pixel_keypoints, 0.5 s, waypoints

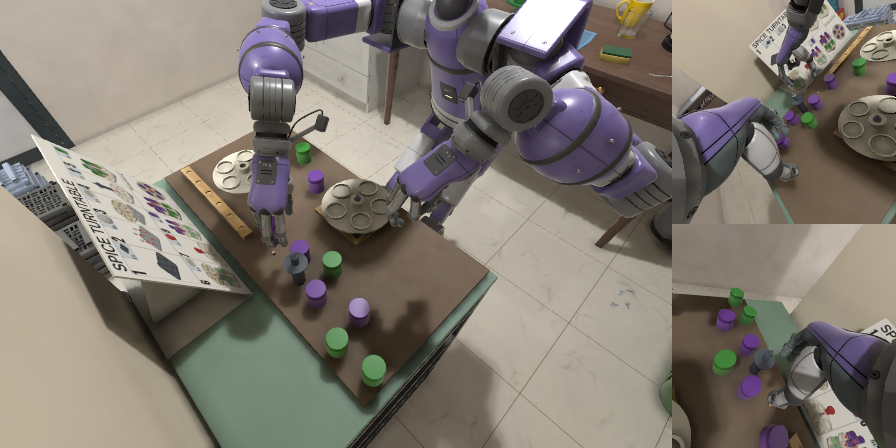R -99 1 644, 3 61 79, -15 78 -60, 58, tips 15 10 124, 24 83 125, 6 84 125, -10 40 66. L 135 -22 584, 3 61 79, 93 -31 20, 49, tips 15 -14 124, 24 -79 125, 6 -79 125, -10 -40 66. Base. Camera 652, -3 -62 -79

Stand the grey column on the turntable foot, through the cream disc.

R445467458459508463451556465t500500500i500499500m500500500r500500500 L642466376636534397600552397t500500500i500500500m500500500r500500500 B500500500
